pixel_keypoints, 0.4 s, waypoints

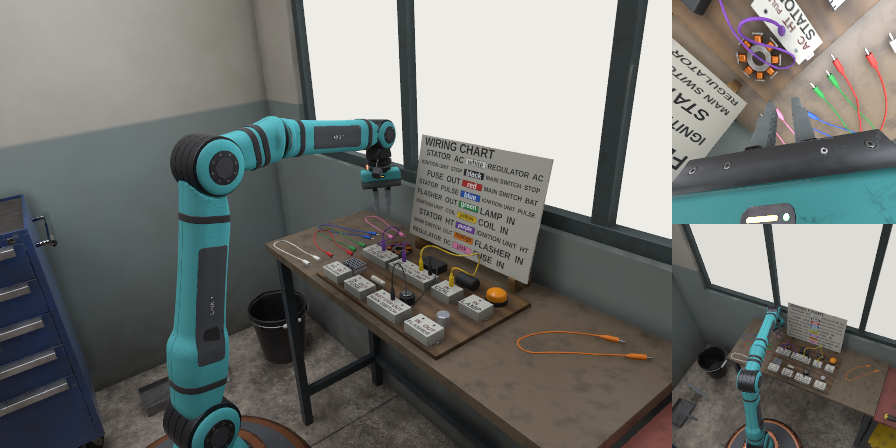R 140 -43 1422, 10 94 32, -99 11 -2, 20. Base. Camera 658, -10 -92 -39

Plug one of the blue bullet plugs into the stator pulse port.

R530427568544481553534485542
